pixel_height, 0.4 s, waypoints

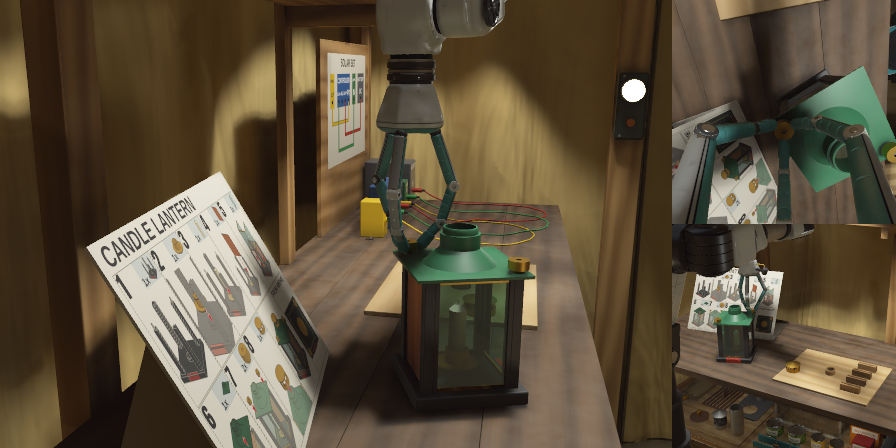R 93 220 883, 0 100 0, 58 0 -82, 18, tips 0 -16 198, 14 8 199, -12 7 199. Camera 402, 0 22 98, 100 0 0

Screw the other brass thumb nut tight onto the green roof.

R407240182500609500485t500522492i470484486m528485486
